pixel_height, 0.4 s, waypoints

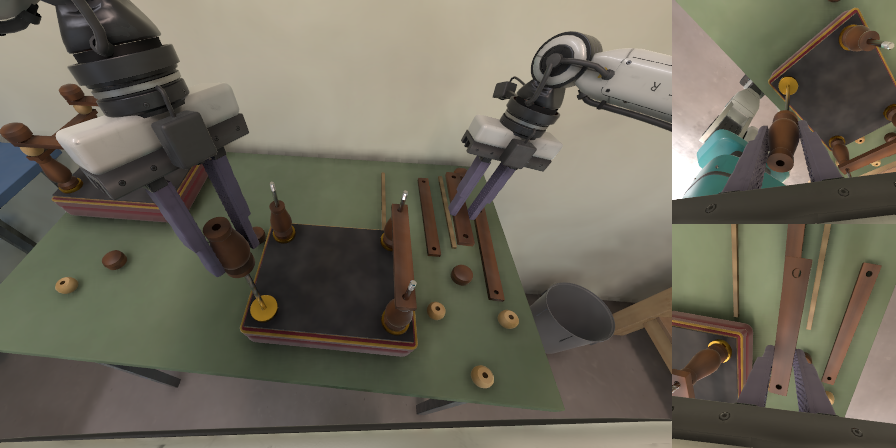R 247 404 352, -20 97 -15, 97 18 -13, 27. L -124 276 177, 16 96 -22, 60 9 79, 40. Base. Camera 539, 0 79 62, 100 0 0

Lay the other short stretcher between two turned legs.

R463208135500500500473 L249281179498500504490 B500500500
